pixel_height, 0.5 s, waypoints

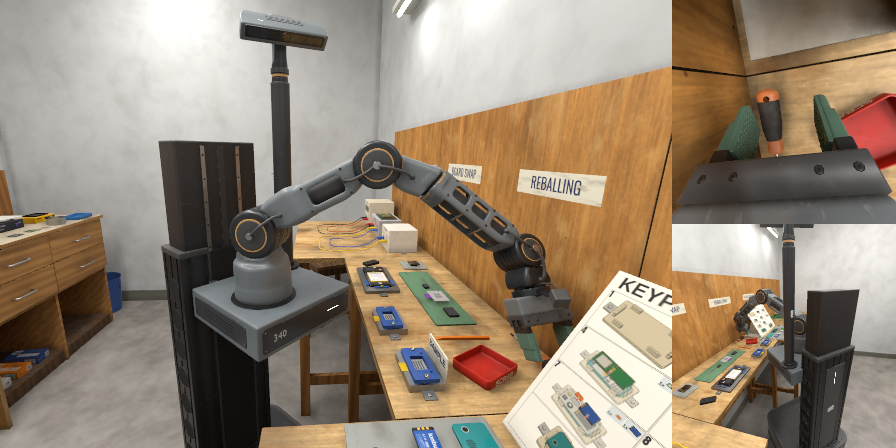R 406 360 531, 17 86 -49, -99 13 -10, 62. Base. Camera 434, 0 22 98, 100 -1 0

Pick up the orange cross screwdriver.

R556357057500497497500 B500500500
